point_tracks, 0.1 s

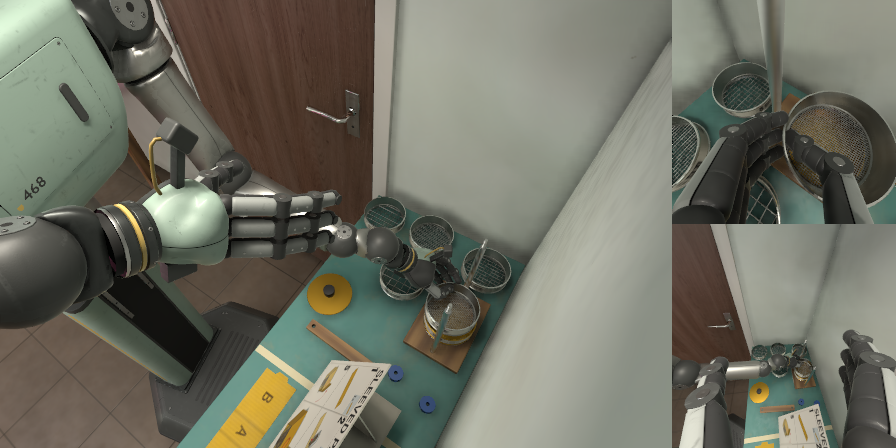R -68 -35 449, 64 -29 71, 75 42 -51, 126, tips 0 -75 145, 23 74 147, 0 74 147, -23 74 147. L 266 142 969, 75 42 52, -7 82 -56, 0, tips 0 8 144, 23 -4 146, 0 -7 147, -23 -5 147. Base. Camera 988, -6 -58 -81
0: (171.7, 223.4, 0.364)
1: (231.4, 168.2, 0.486)
2: (321.7, 219.0, 0.412)
3: (0.000, -0.075, 0.145)
4: (0.023, 0.074, 0.147)
5: (0.000, 0.074, 0.147)
6: (-0.023, 0.074, 0.147)
10: (414.6, 264.6, 0.907)
11: (447.6, 287.0, 0.964)
12: (446.9, 279.3, 0.975)
13: (0.000, 0.008, 0.144)
14: (0.023, -0.004, 0.146)
15: (0.000, -0.007, 0.147)
16: (-0.023, -0.005, 0.147)
base: (0.000, 0.000, 0.000)

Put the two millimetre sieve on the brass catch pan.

0: (171.1, 223.2, 0.364)
1: (231.0, 168.1, 0.486)
2: (321.3, 218.8, 0.412)
10: (415.5, 268.1, 0.915)
11: (448.3, 290.3, 0.971)
12: (447.6, 282.6, 0.982)
13: (0.000, -0.011, 0.134)
14: (0.023, 0.002, 0.142)
15: (0.000, 0.005, 0.141)
16: (-0.023, 0.006, 0.141)
